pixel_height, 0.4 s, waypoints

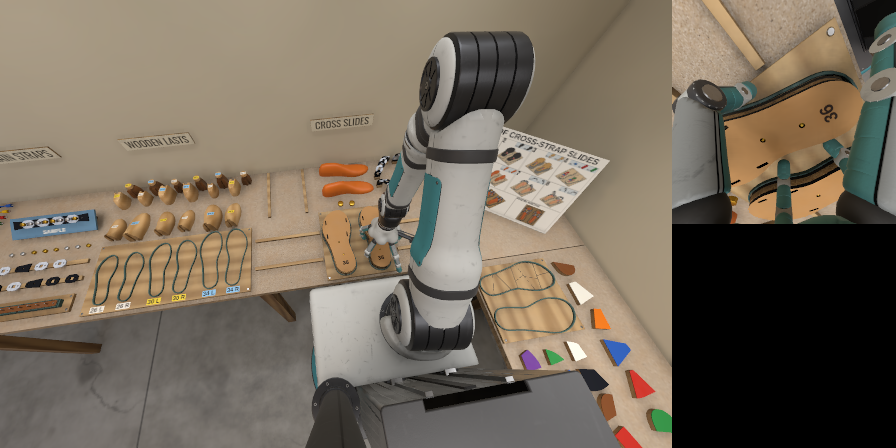R 160 826 384, 0 100 0, -98 0 -17, 102, tips 0 -59 147, 112 -37 129, 34 49 147, -35 47 146, -109 -35 132. Base. Camera 862, 0 87 49, 100 0 0

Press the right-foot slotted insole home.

R379240059500500500499t500500500i500500500m500499500r500500501l496499496 B500500500
